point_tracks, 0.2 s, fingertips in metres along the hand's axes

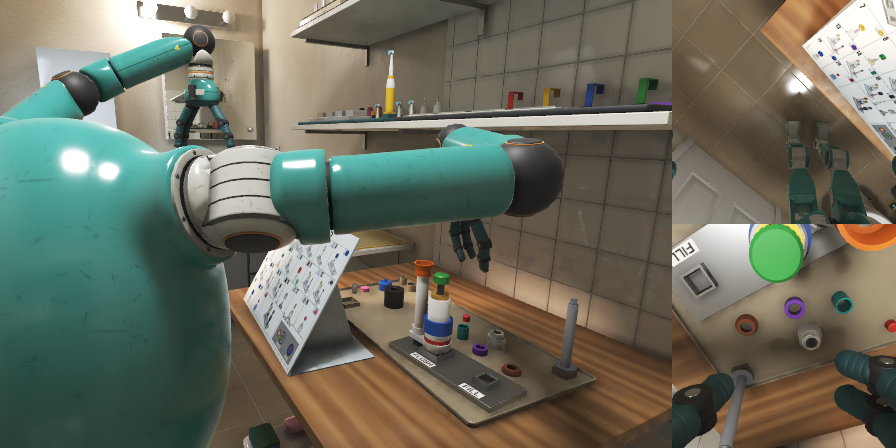R 279 69 854, 23 95 23, -13 -21 97, 60, tips 0 -39 145, 12 38 147, -12 38 146. L -326 -204 1054, -1 98 20, 93 8 -36, 126, tips 0 75 145, 12 -74 147, -12 -74 147. Base. Camera 463, 1 -98 -21
0: (464.0, 200.1, 0.827)
1: (482.8, 263.1, 0.816)
2: (465.0, 251.8, 0.893)
3 thumb: (0.000, -0.039, 0.145)
4 index: (0.012, 0.038, 0.147)
5 middle: (-0.012, 0.038, 0.146)
10: (201.0, 90.7, 1.030)
11: (228.4, 141.5, 1.028)
12: (180.1, 140.7, 1.080)
13 thumb: (0.000, 0.075, 0.145)
14 index: (0.012, -0.074, 0.147)
15 middle: (-0.012, -0.074, 0.147)
base: (0.000, 0.000, 0.000)

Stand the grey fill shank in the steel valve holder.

0: (486.7, 210.8, 0.813)
1: (509.9, 273.6, 0.804)
2: (487.7, 261.8, 0.880)
3 thumb: (0.000, -0.038, 0.145)
4 index: (0.012, 0.039, 0.147)
10: (201.0, 90.7, 1.029)
11: (228.4, 141.5, 1.028)
12: (180.1, 140.6, 1.080)
